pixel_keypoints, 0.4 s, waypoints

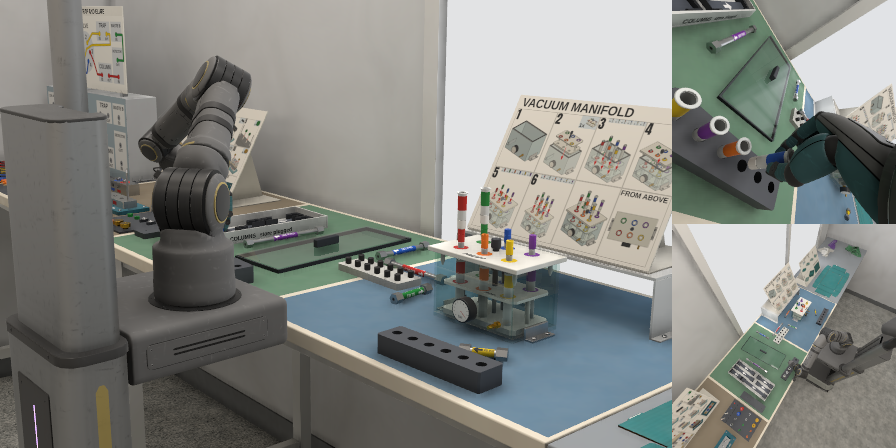R -244 6 1919, 14 99 3, 91 -14 38, 4, tips 13 27 104, 13 50 105, 6 37 55. Base. Camera 553, 0 -97 -23

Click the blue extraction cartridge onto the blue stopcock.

R376410498380496499387494498t502513496i502488496m500501498
